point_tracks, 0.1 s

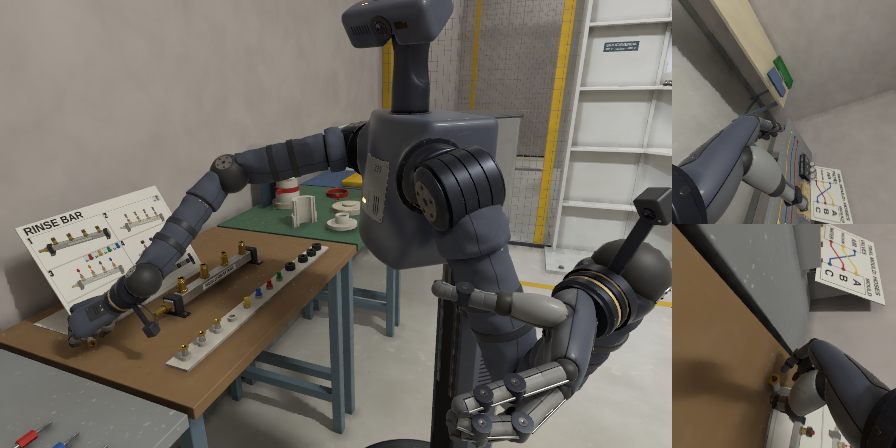R -563 262 979, -44 54 72, -74 24 -63, 20, tips 15 22 124, 15 72 126, 6 43 74, -10 40 66, -21 39 60. L 99 98 355, -100 -4 4, 6 -63 78, 96, tips 15 12 123, 21 -106 124, 4 -106 125, -13 -107 122, -28 -104 102. Base. Camera 575, -3 -94 -33
0: (90.5, 317.4, 0.892)
1: (98.8, 333.6, 0.992)
2: (79.3, 340.9, 0.966)
3: (0.015, 0.022, 0.124)
4: (0.015, 0.072, 0.126)
5: (0.006, 0.043, 0.074)
6: (-0.010, 0.040, 0.066)
7: (-0.021, 0.039, 0.060)
10: (601.8, 348.5, 0.350)
11: (443.7, 289.4, 0.400)
12: (466.5, 409.0, 0.310)
13: (0.015, 0.012, 0.123)
14: (0.021, -0.106, 0.124)
15: (0.004, -0.106, 0.125)
16: (-0.013, -0.107, 0.122)
17: (-0.028, -0.104, 0.102)
base: (0.000, 0.000, 0.000)

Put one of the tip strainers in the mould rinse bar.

0: (91.4, 320.8, 0.895)
1: (99.5, 336.6, 0.994)
2: (80.0, 344.0, 0.969)
5: (0.006, 0.044, 0.073)
10: (602.0, 348.7, 0.350)
11: (443.9, 289.5, 0.400)
12: (466.7, 409.1, 0.310)
